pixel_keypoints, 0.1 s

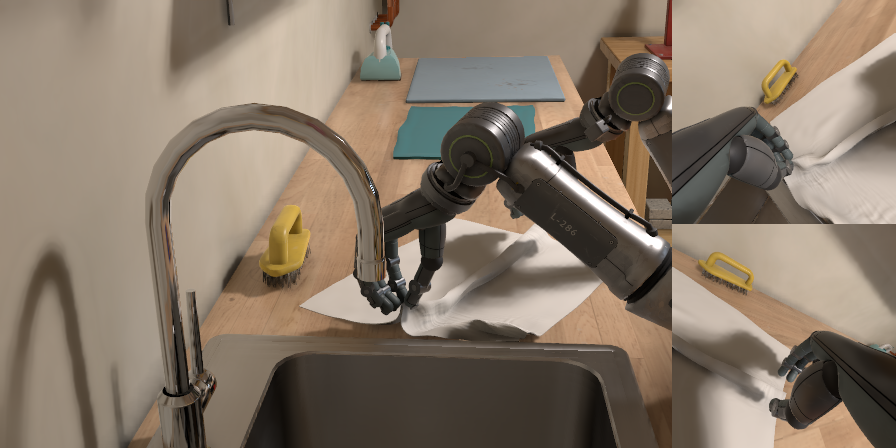R 302 -18 1362, -5 91 42, -78 -30 55, 37, tips 17 28 148, 25 84 149, 5 83 149, -15 83 144, -33 84 131. L 90 91 1122, 5 94 35, 79 18 -59, 0, tips 19 -52 146, 25 -67 148, 5 -69 148, -15 -65 145, -33 -67 130. Camera 527, -4 -94 -35

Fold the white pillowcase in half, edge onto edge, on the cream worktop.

R695360508703480506667463508t500499500i500500500m500500500r500501500l500504500 L569472500t500497499i500503499m500501500r500500500l500500500
